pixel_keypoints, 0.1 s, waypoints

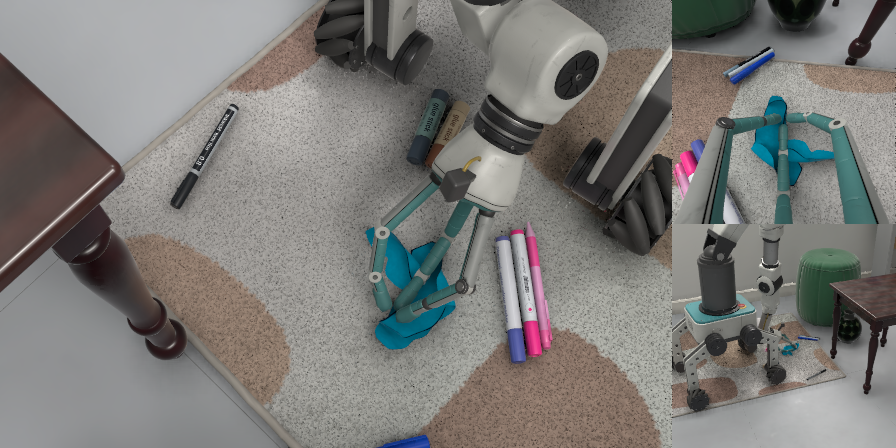R 63 82 918, -43 79 43, -48 -61 64, 9, tips 0 -12 199, 10 5 200, -9 4 199. Base. Camera 916, -2 -36 -93

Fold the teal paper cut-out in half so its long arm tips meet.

R614472473571637475546587489t500500500i500500500m475514506 B500500500
